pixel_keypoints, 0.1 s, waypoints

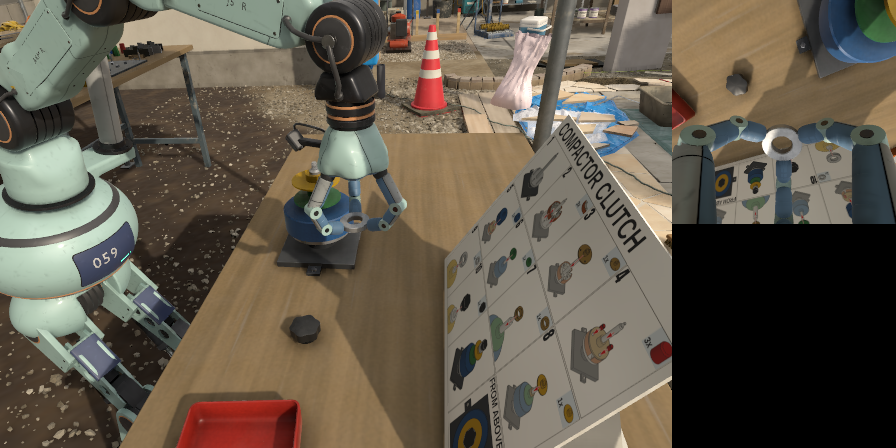R 29 2 629, 7 85 52, 87 -31 38, 37, tips 0 -29 133, 22 12 132, -22 12 131. Base. Camera 480, -6 -85 -52

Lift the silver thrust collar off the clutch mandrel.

R520438531511555536537544520t500503499i494498498m506497497 B500500500
